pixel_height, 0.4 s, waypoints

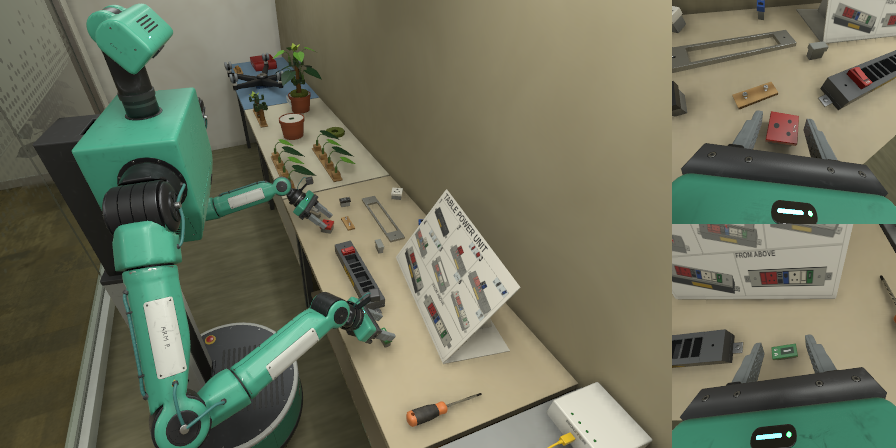R 91 862 642, 65 70 28, 39 0 -92, 60. L -76 894 1158, 75 61 -24, -30 -1 -95, 60. Base. Camera 942, -3 62 78, 100 4 0

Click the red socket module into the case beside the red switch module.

R383326080 L325221041500500500500
